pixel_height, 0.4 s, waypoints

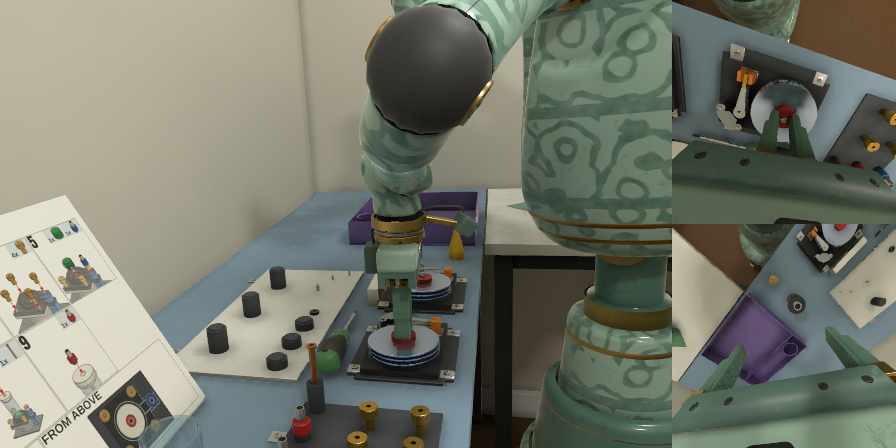R 153 85 1188, -1 100 -3, -75 -2 -66, 110. L 66 332 712, 0 100 0, -20 0 -98, 16. Base. Camera 380, -2 25 97, 100 7 0

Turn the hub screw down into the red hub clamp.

R414108295500499500500 L402324048500394500500 B500500500
